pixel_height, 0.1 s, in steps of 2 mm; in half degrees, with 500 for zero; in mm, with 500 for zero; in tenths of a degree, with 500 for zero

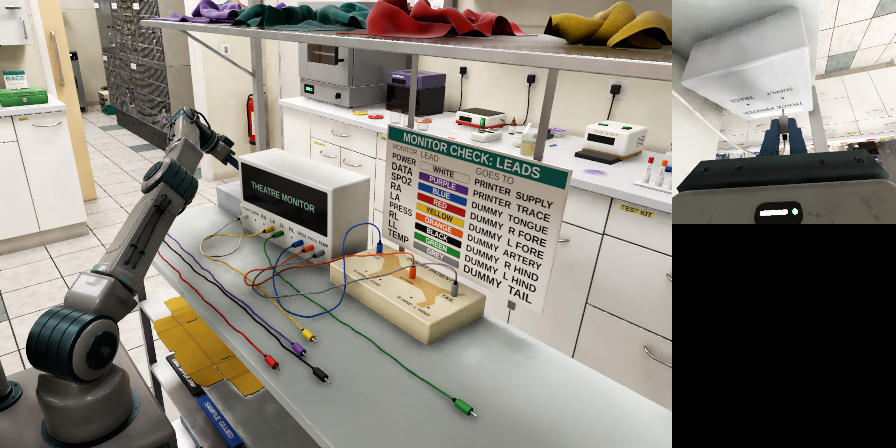R -279 457 1457, 61 71 36, -50 -1 86, 12. Base. Camera 1437, 0 40 92, 100 -1 0

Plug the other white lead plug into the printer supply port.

R241169490500500500488 B500500500
